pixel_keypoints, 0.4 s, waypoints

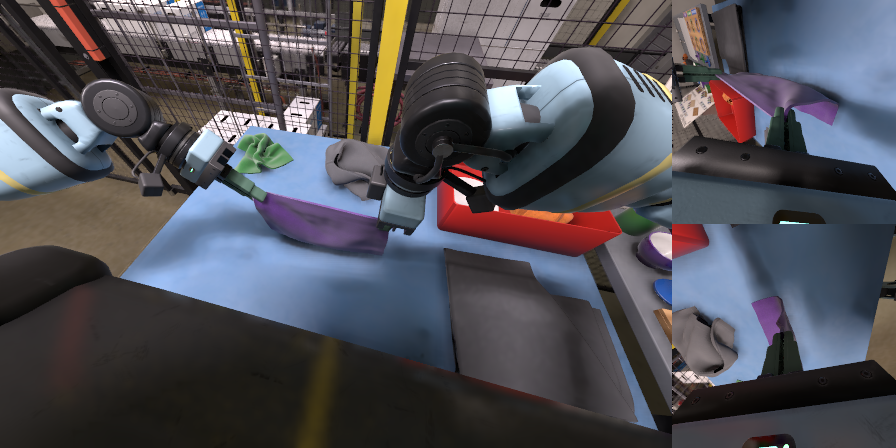R 85 -4 385, -4 45 89, -24 86 -45, 3. L -147 -54 421, 70 50 51, -65 14 75, 3. Base. Head 14 54. Camera 502, 0 -58 -81

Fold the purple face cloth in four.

R563475528544521517542535523 L356428517417488513421485526 B500500500
